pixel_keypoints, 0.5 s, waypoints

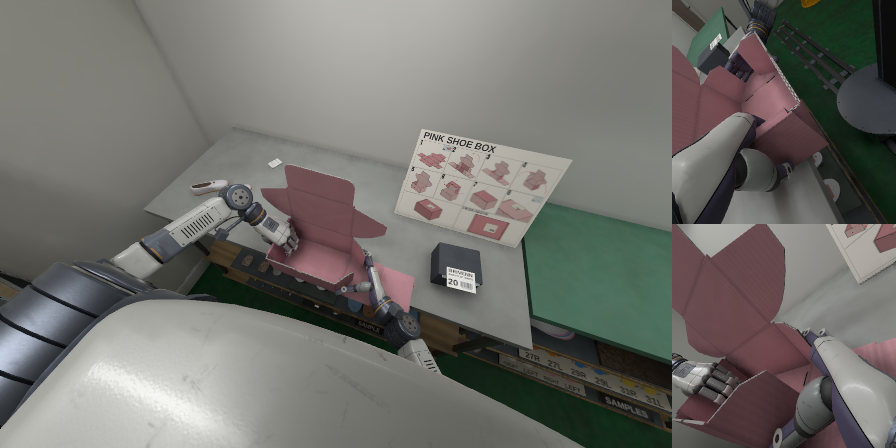R 24 141 677, -92 -21 32, 35 -80 49, 96, tips 1 -17 118, 21 130 107, 4 130 108, -13 131 105, -32 129 77. L -184 82 733, -4 55 84, -93 -33 17, 14, tips 16 -46 123, 20 -76 125, 4 -74 124, -12 -77 122, -27 -90 109. Base. Head 21 56. Camera 1532, 0 -57 -82

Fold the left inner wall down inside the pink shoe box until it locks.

R545591525500598513513548519t499507503i500500500m500500500r500500500l496500500 L434505504439533501445536504t502477492i500506499m500510499r500506500l500500500 B500500500
